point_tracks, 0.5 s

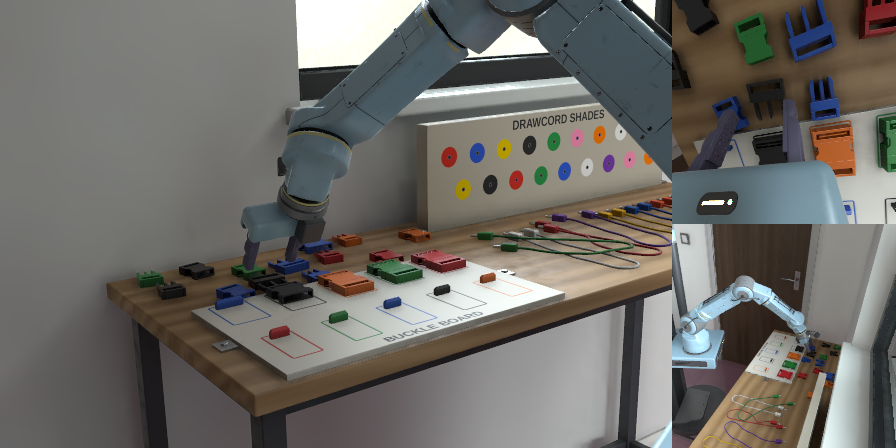R -68 41 1142, -24 73 63, 85 -15 50, 55. Base. Camera 1160, -3 -97 -24
0: (305.5, 187.3, 1.066)
1: (263.3, 256.6, 1.123)
2: (310.0, 247.7, 1.160)
base: (0.000, 0.000, 0.000)

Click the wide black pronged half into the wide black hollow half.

0: (297.7, 189.9, 1.088)
1: (257.7, 258.5, 1.145)
2: (303.7, 250.0, 1.181)
